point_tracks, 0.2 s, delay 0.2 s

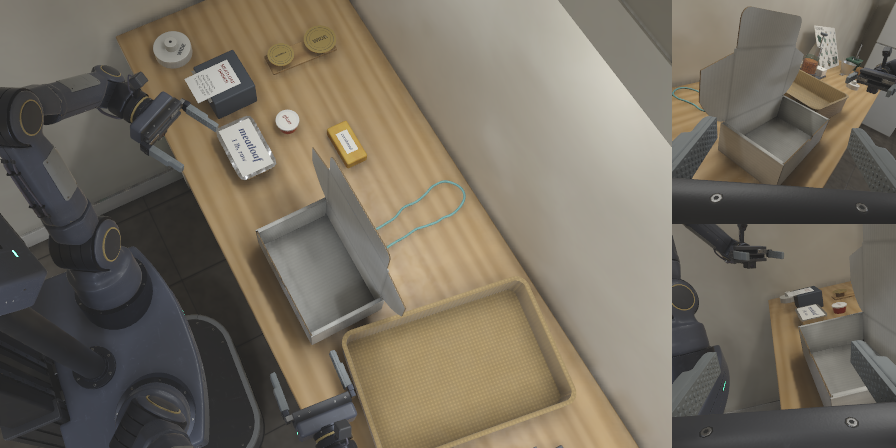R -59 273 1358, -39 -84 39, 92 -30 26, 110. L -285 -160 1458, 84 54 -4, -49 73 -48, 110. Base. Camera 1571, 2 -36 -93
0: (328.0, 427.7, 1.311)
1: (271.3, 379.9, 1.341)
2: (335.3, 355.6, 1.375)
10: (145.2, 112.7, 1.463)
11: (175.4, 166.4, 1.427)
12: (212.7, 123.0, 1.489)
base: (0.000, 0.000, 0.000)

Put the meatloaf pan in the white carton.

0: (327.7, 427.6, 1.311)
1: (271.0, 379.8, 1.341)
2: (334.9, 355.4, 1.375)
10: (144.9, 112.7, 1.463)
11: (175.1, 166.4, 1.427)
12: (212.4, 122.9, 1.489)
base: (0.000, -0.001, -0.019)
